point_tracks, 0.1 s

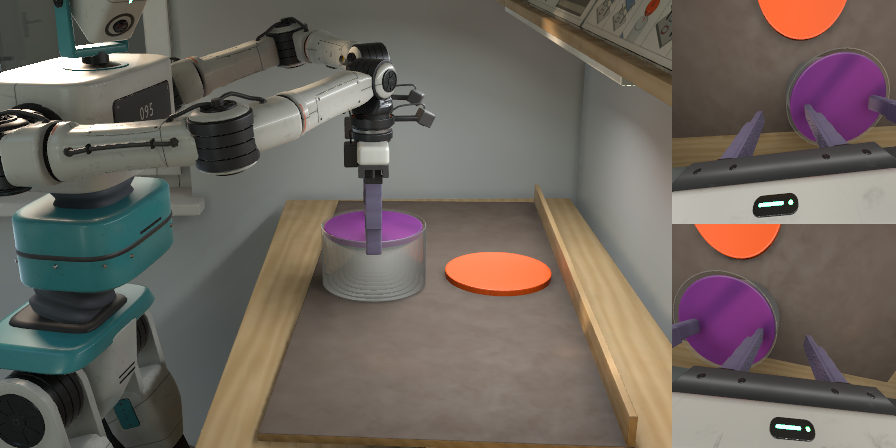R 60 22 1404, 2 95 32, -2 32 -95, 76. L 64 -41 1596, 3 95 31, -2 31 -95, 76. Base. Camera 603, -2 -95 -32
0: (371.6, 165.3, 1.366)
1: (371.4, 227.3, 1.450)
2: (372.8, 246.9, 1.359)
10: (368.6, 137.2, 1.559)
11: (370.1, 208.5, 1.550)
12: (369.0, 193.8, 1.642)
base: (0.000, 0.000, 0.000)

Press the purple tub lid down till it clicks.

0: (371.5, 161.5, 1.365)
1: (371.3, 223.7, 1.449)
2: (372.8, 243.1, 1.358)
10: (369.1, 135.9, 1.560)
11: (370.8, 207.2, 1.552)
12: (369.5, 192.4, 1.643)
